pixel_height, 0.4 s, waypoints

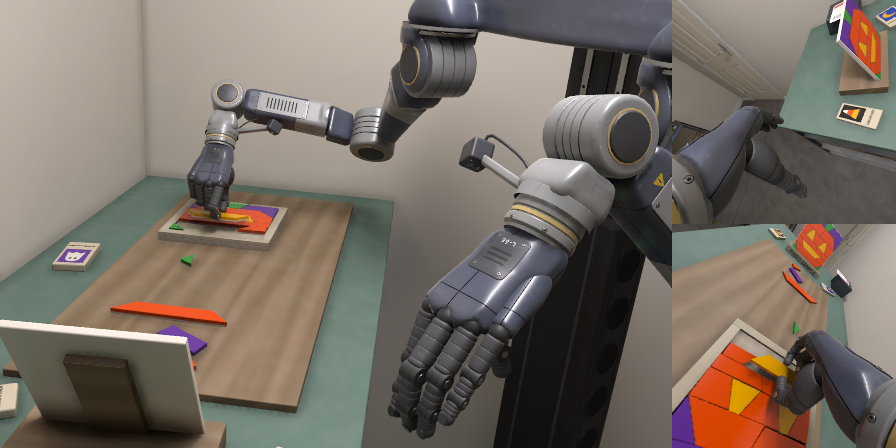R -195 468 1254, 0 100 0, -12 0 -99, 9, tips 18 30 107, 18 62 108, 7 45 62, -10 42 56, -22 42 51. L 122 319 492, 0 100 0, 80 0 60, 96, tips 15 12 123, 21 -106 124, 4 -106 125, -13 -107 122, -28 -104 102. Base. Camera 517, 2 35 94, 100 -7 0

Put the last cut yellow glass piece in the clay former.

R218217049501499500491t500505497i501493497m500500500r500499501l500500501 L455384198500500500500 B500500500
